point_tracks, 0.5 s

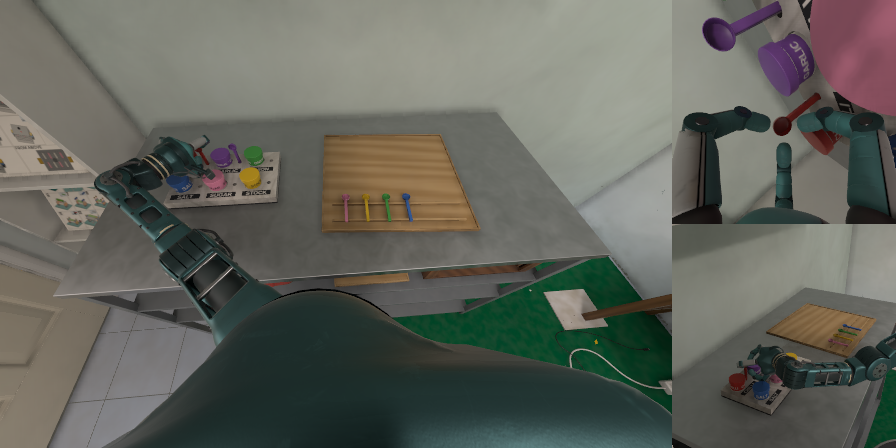R -420 -225 675, -5 -49 87, -84 49 23, 34, tips 0 -26 136, 22 13 137, -22 13 136. Base. Camera 540, 0 -54 -84
0: (172.3, 157.6, 0.570)
1: (202.1, 143.3, 0.668)
2: (189.4, 153.5, 0.681)
3: (0.000, -0.026, 0.136)
4: (0.022, 0.013, 0.137)
5: (-0.022, 0.013, 0.136)
base: (0.000, 0.000, 0.000)

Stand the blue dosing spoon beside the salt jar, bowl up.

0: (169.3, 157.2, 0.558)
1: (200.2, 142.6, 0.656)
2: (187.2, 153.0, 0.669)
3: (0.000, -0.025, 0.136)
4: (0.022, 0.012, 0.137)
